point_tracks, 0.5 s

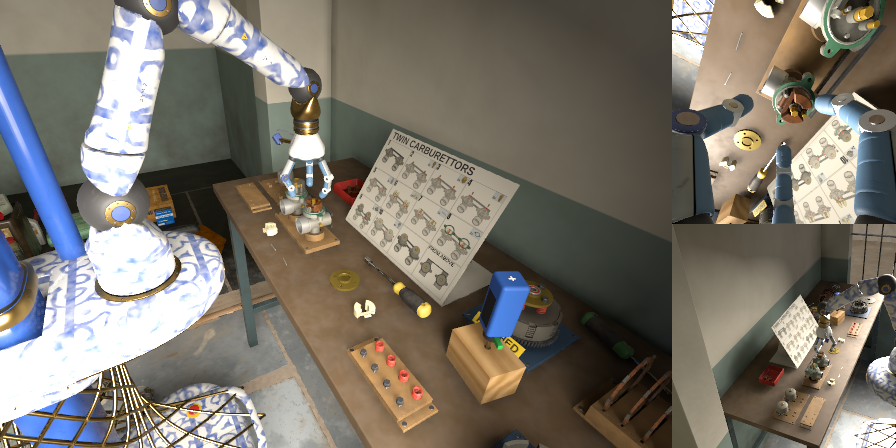R -71 -91 928, -1 85 53, 87 -25 42, 68, tips 0 -42 147, 37 21 147, -37 21 146. Base. Camera 1410, 2 -85 -52
0: (305.8, 142.4, 0.865)
1: (291.3, 191.2, 0.909)
2: (322.5, 184.2, 0.946)
3: (0.000, -0.042, 0.147)
4: (0.037, 0.021, 0.147)
5: (-0.037, 0.021, 0.146)
base: (0.000, 0.000, 0.000)

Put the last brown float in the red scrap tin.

0: (306.2, 151.3, 0.878)
1: (291.9, 199.0, 0.922)
2: (322.5, 191.8, 0.959)
4: (0.036, 0.021, 0.147)
5: (-0.036, 0.021, 0.146)
